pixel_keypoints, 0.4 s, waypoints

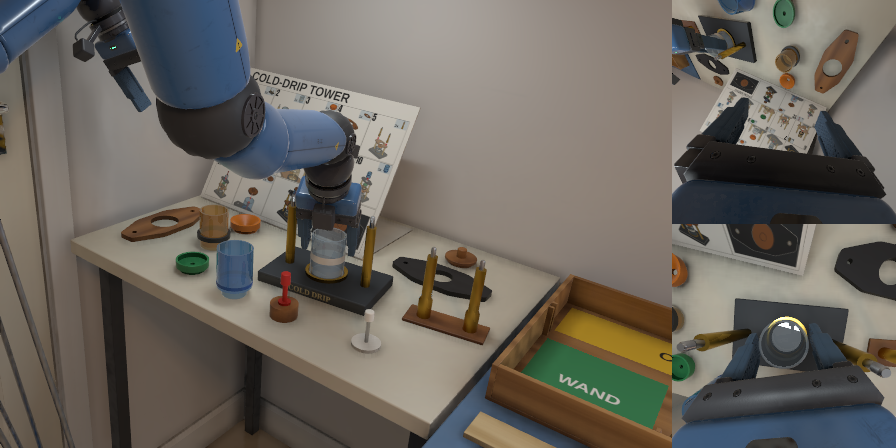R -11 30 1073, 0 68 73, 98 15 -14, 68. L -299 -214 1099, 41 77 48, -78 3 62, 94. Base. Camera 540, 8 -91 -40

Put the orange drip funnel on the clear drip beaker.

R493397449466480449521489452 L305276512317365516359367534 B500500500
